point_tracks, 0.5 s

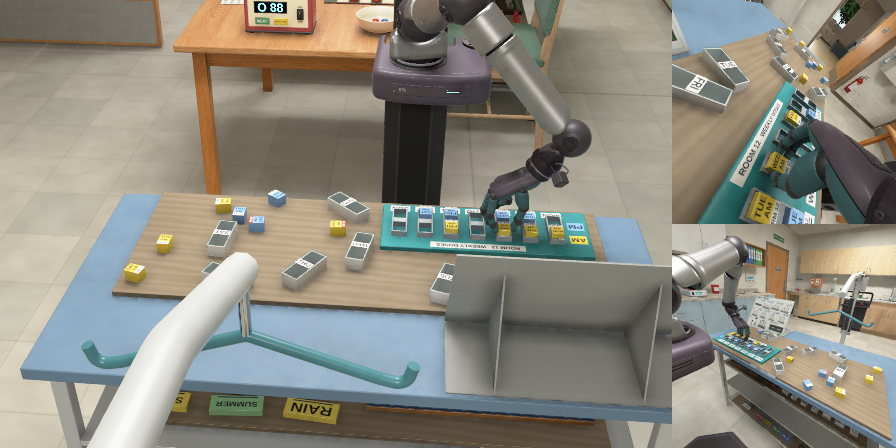R 359 2 1781, 1 83 55, -99 -6 10, 21, tips 15 28 125, 24 64 126, 7 64 125, -10 43 56, -22 42 51. Base. Camera 1037, 0 -83 -55
0: (508.9, 175.6, 1.715)
1: (512.7, 224.7, 1.779)
2: (493.0, 223.5, 1.784)
3: (0.015, 0.028, 0.125)
4: (0.024, 0.064, 0.126)
5: (0.007, 0.064, 0.125)
6: (-0.010, 0.043, 0.056)
7: (-0.022, 0.042, 0.051)
base: (0.000, 0.000, 0.000)

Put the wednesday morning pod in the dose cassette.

0: (508.9, 176.6, 1.716)
1: (512.5, 225.6, 1.781)
2: (493.2, 224.5, 1.785)
3: (0.015, 0.027, 0.125)
4: (0.024, 0.065, 0.126)
5: (0.007, 0.065, 0.125)
